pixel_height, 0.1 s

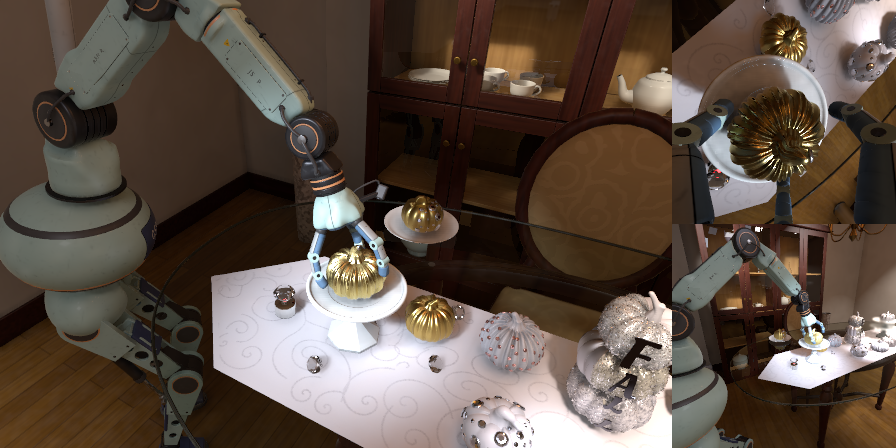R 35 513 663, 30 92 -26, -21 -20 -96, 117, tips 0 -70 147, 55 32 147, -57 32 147. Camera 679, 0 54 84, 100 0 0

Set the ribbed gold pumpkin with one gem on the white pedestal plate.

R353253192500500500521t500493500i511506499m492506499
